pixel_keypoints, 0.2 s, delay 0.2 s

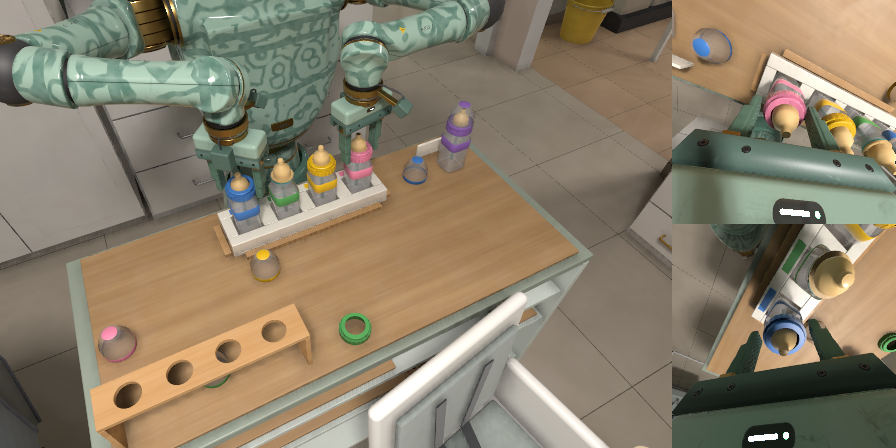R -173 -68 827, 0 65 76, 97 19 -17, 66. L 47 -147 905, 0 66 75, -78 47 -42, 61. Base. Camera 725, 0 -65 -76

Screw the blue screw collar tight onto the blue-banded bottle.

R393363498383458469425427528 L525309500507395508539381492 B500500500
